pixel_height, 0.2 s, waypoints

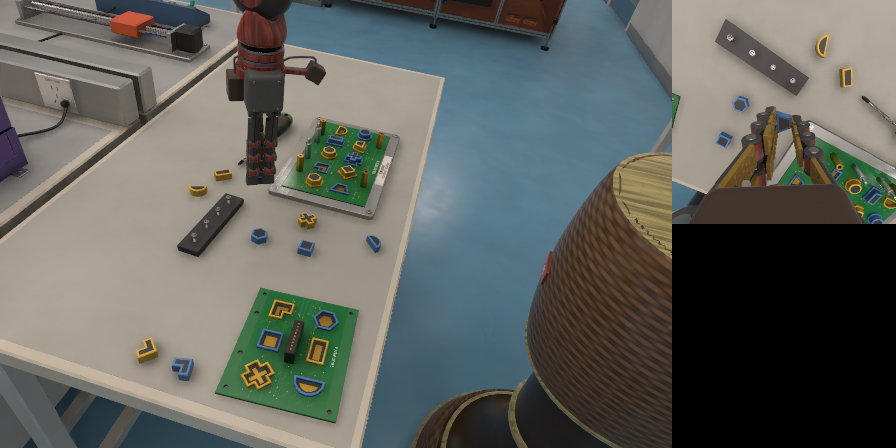R -80 442 640, -2 100 0, -29 -1 96, 18. Camera 531, 7 65 76, 99 -11 0

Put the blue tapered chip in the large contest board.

R295162089500529498491
